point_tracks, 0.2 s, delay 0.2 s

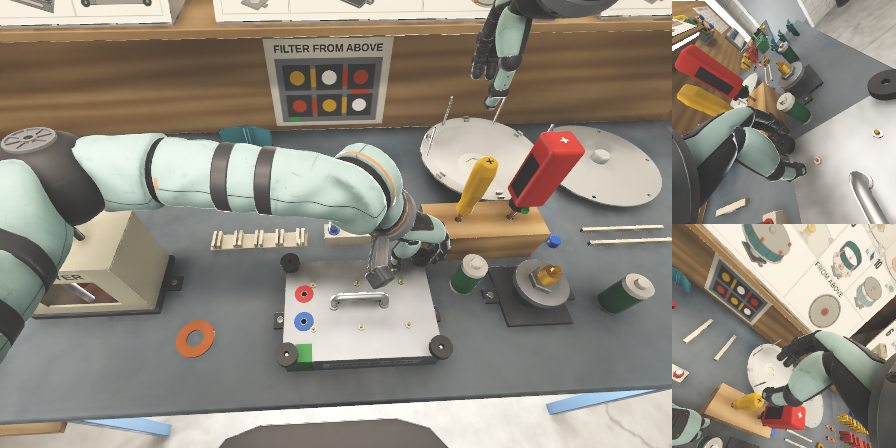R 160 -147 347, 0 59 81, 14 -80 58, 41, tips 12 13 104, 20 66 105, 6 66 105. L 116 54 490, -1 58 81, -95 25 -19, 44, tips 13 -13 105, 20 -70 105, 4 -69 106. Base. Head -3 46. Camera 1346, 1 -59 -81
0: (547.2, -66.2, 0.250)
1: (491.5, 99.1, 0.329)
2: (483.9, 67.0, 0.365)
3: (0.012, 0.013, 0.104)
4: (0.020, 0.066, 0.105)
5: (0.006, 0.066, 0.105)
10: (433.5, 209.1, 0.392)
11: (393.7, 265.3, 0.484)
12: (432.7, 253.7, 0.496)
13: (0.013, -0.013, 0.105)
14: (0.020, -0.070, 0.105)
15: (0.004, -0.069, 0.106)
base: (0.000, 0.000, 0.000)
head: (-0.048, 0.801)

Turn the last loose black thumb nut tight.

0: (546.9, -66.7, 0.249)
1: (491.3, 99.4, 0.328)
2: (483.6, 66.9, 0.364)
10: (419.8, 222.8, 0.380)
11: (382.9, 277.5, 0.471)
12: (420.7, 266.3, 0.482)
13: (0.013, -0.013, 0.104)
14: (0.020, -0.066, 0.105)
15: (0.006, -0.065, 0.105)
